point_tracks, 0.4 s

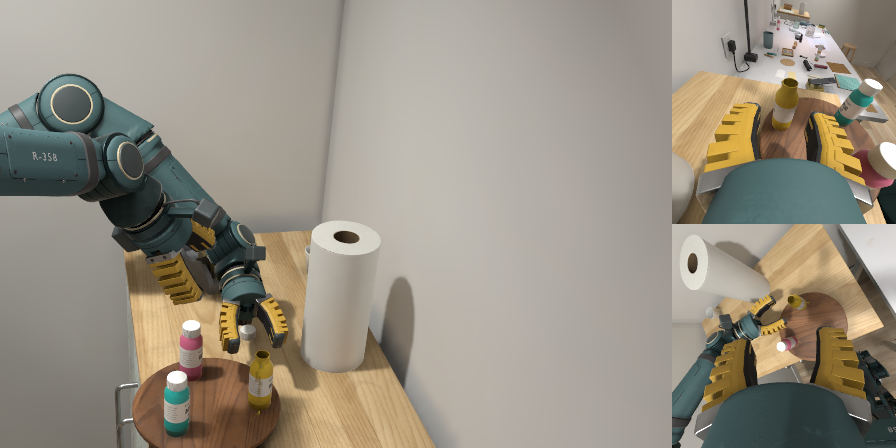R -183 58 1015, 41 62 66, -10 75 -65, 62. L -123 177 1184, 28 71 -65, -94 7 -33, 49. Camera 1725, 10 -88 -47
0: (142.4, 208.7, 0.935)
1: (201.5, 243.0, 1.041)
2: (188.2, 292.4, 0.988)
10: (238.8, 279.3, 1.262)
11: (232.1, 341.2, 1.172)
12: (276.3, 335.9, 1.195)

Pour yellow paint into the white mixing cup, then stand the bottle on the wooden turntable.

0: (142.1, 208.9, 0.934)
1: (201.2, 243.4, 1.040)
2: (188.1, 292.2, 0.988)
10: (230.1, 231.2, 1.235)
11: (224.7, 302.9, 1.165)
12: (279.1, 292.5, 1.206)
